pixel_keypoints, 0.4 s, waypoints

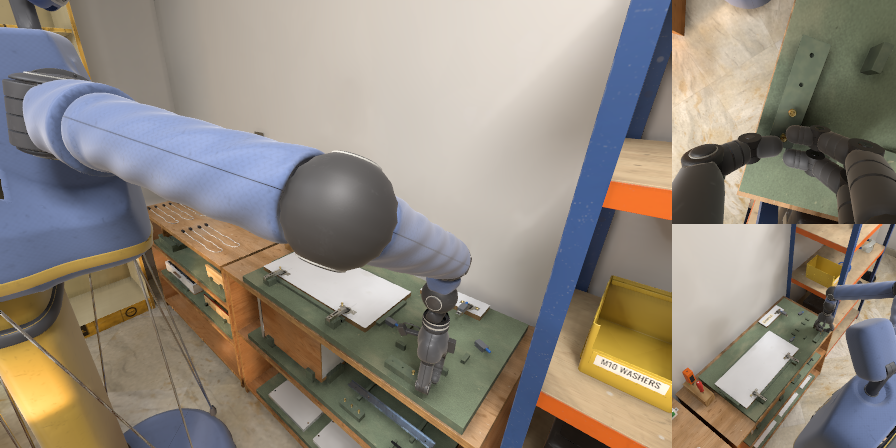R 231 397 837, 1 91 41, 48 -36 80, 1, tips 0 -13 158, 15 11 160, -15 10 160. Base. Camera 751, -1 -91 -40

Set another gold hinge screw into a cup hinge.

R596669491590728495591722488t500501499i500498499m500499499 B500500500
